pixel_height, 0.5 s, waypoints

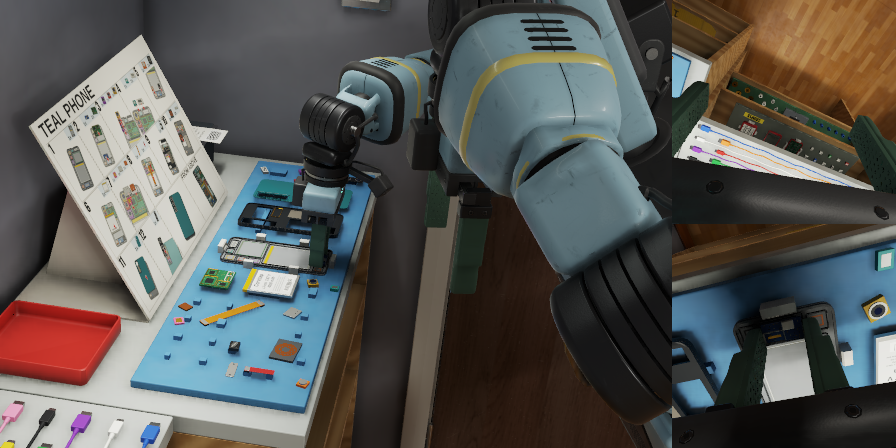R 24 715 1319, -3 100 0, -16 -1 -99, 30. L 129 409 784, 0 100 0, 10 0 -99, 110. Base. Camera 744, 3 45 89, 100 -7 0

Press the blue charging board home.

R320247037501500499503 L448244335 B500500500
